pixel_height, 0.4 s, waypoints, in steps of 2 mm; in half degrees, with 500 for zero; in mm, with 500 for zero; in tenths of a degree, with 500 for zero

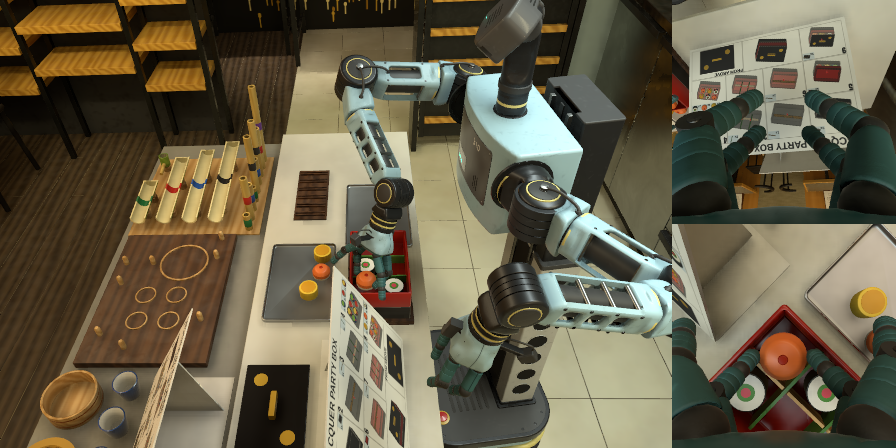R 14 962 855, -34 88 -32, -68 0 73, 112, tips 18 -79 125, 19 80 124, -19 29 132, -19 -31 132. L 139 778 485, -33 94 8, -24 0 -97, 34, tips 19 25 131, 19 -25 131, -19 -25 131, -19 25 131. Base. Camera 1898, -3 68 73, 100 5 0

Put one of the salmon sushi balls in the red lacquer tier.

R360281459t500501500i500499500m500497499r500503500 L445370560500500500501t500500500i500500500m500500500r500500500 B500500500
